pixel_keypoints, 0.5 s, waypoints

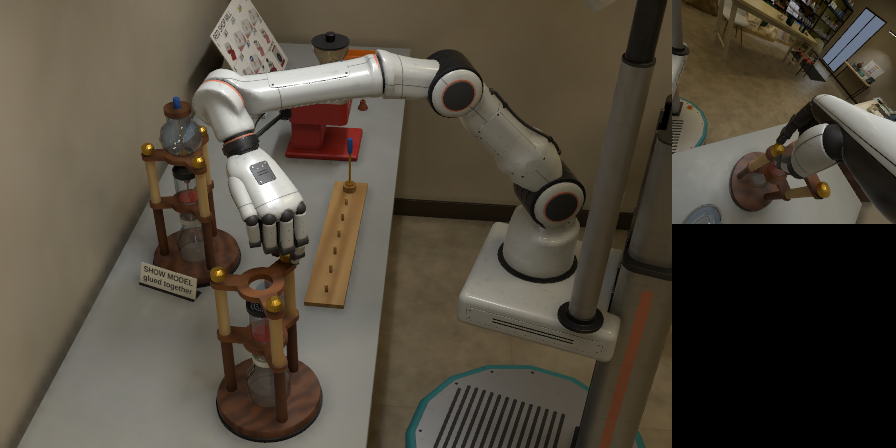R -92 49 1485, 5 82 57, 55 45 -70, 7, tips 16 47 177, 28 87 179, 10 63 99, -14 59 88, -30 57 79. Base. Camera 1244, -1 -81 -59

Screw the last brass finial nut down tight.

R442454500444532502453545498t507494500i494504500m500500500r500500500l500500500 B500500500
